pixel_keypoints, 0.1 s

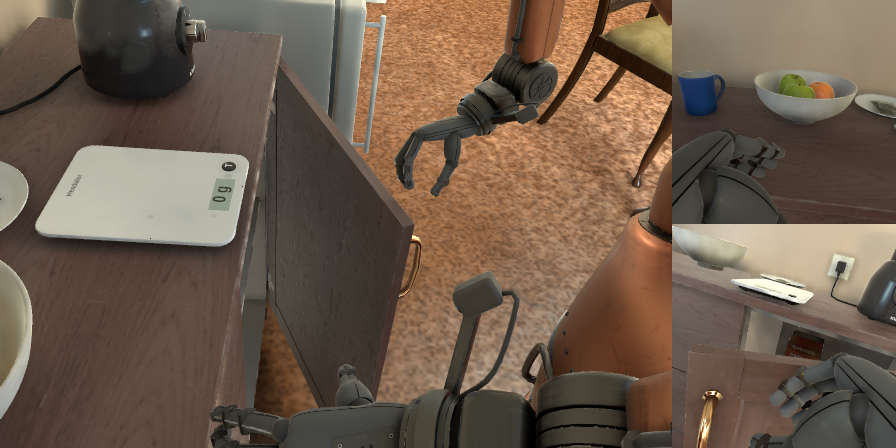R 125 -57 833, -25 96 8, -96 -24 -10, 26, tips 13 20 105, 18 58 105, 3 59 105, -10 59 102. L -35 128 425, -41 -3 91, 89 -24 39, 81, tips 13 10 103, 18 -89 104, 3 -89 105, -11 -90 102. Camera 845, 7 -74 -67

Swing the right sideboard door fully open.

R603281452592415474559400467t500500500i500499499m500500500r499501500 L524854500
